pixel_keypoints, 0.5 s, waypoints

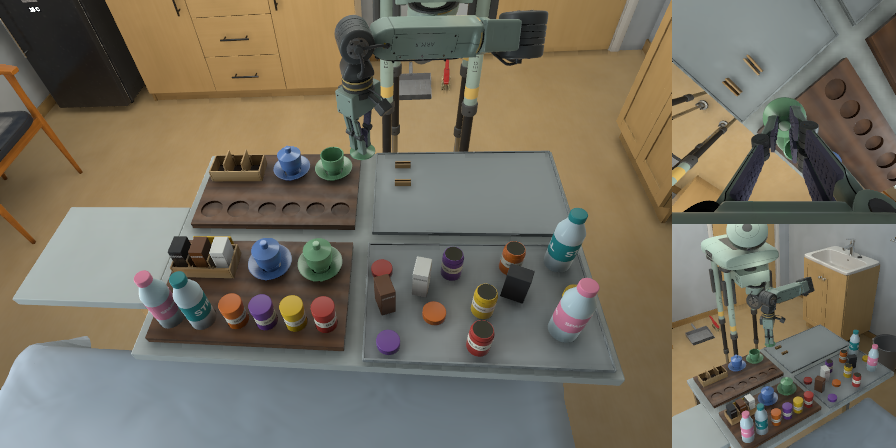R 60 -189 1029, 10 65 75, -73 56 -38, 14. Base. Camera 804, -10 -65 -76

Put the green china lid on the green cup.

R488297534498359530490367533 B500500500
